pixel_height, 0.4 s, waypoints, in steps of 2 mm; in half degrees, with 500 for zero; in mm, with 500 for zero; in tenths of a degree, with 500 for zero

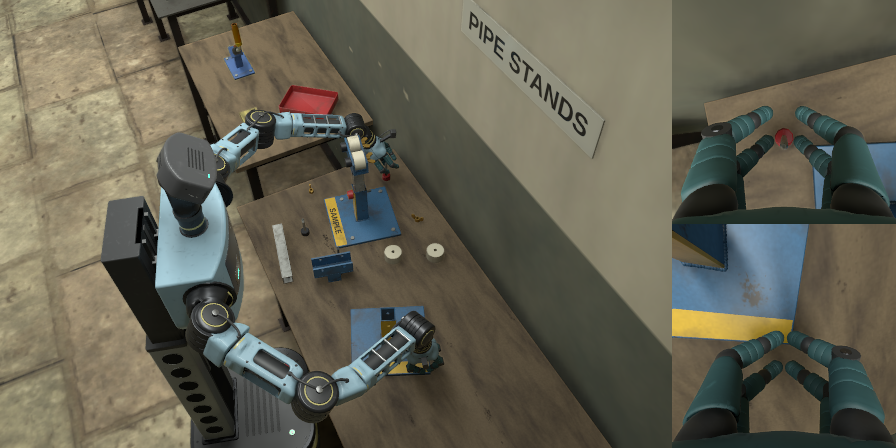R 106 1560 787, 11 99 9, 98 -13 13, 2, tips 19 -7 129, 19 11 128, -19 9 128, -19 -9 129. L 54 1547 1522, 49 87 8, 15 1 -99, 22, tips 19 19 131, 19 -19 131, -19 -19 131, -19 19 131. Base. Camera 2375, -6 77 63, 100 8 0

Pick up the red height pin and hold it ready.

R424362408500500500498t500525484i500466475m500467475r500534474 L389163414500500500487t500493500i500507500m500507500r500493500 B500500500
